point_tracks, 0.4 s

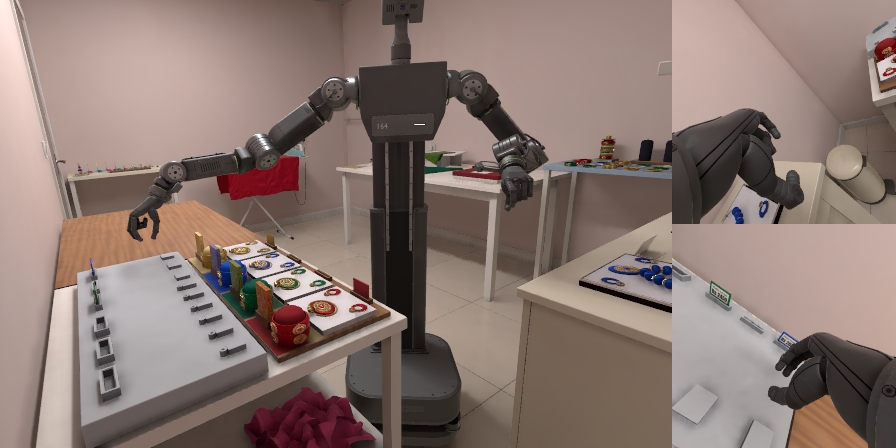R -542 37 1072, 10 99 10, -83 14 -55, 21, tips 13 23 104, 20 56 105, 5 56 105, -9 34 55, -18 33 50. L 417 -33 895, -5 99 -10, 27 11 96, 32, tips 13 -9 91, 13 -70 92, 6 -37 62, -8 -34 55, -18 -33 49. Base. Camera 378, -5 -96 -27
0: (139.2, 194.0, 1.060)
1: (153.5, 234.7, 1.083)
2: (137.7, 236.9, 1.060)
3: (0.013, 0.023, 0.104)
4: (0.020, 0.056, 0.105)
5: (0.005, 0.056, 0.105)
6: (-0.009, 0.034, 0.055)
7: (-0.018, 0.033, 0.050)
10: (509.7, 160.2, 0.907)
11: (507.4, 210.7, 0.920)
12: (511.3, 207.6, 0.870)
13: (0.013, -0.009, 0.091)
14: (0.013, -0.070, 0.092)
15: (0.006, -0.037, 0.062)
16: (-0.008, -0.034, 0.055)
17: (-0.018, -0.033, 0.049)
base: (0.000, 0.000, 0.000)

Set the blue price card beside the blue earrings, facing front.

0: (138.8, 194.3, 1.059)
1: (153.1, 235.0, 1.082)
2: (137.3, 237.3, 1.060)
5: (0.005, 0.057, 0.105)
7: (-0.018, 0.033, 0.049)
10: (509.5, 160.3, 0.906)
11: (507.2, 210.8, 0.919)
12: (511.1, 207.7, 0.870)
15: (0.006, -0.037, 0.063)
base: (0.066, -0.080, -0.001)
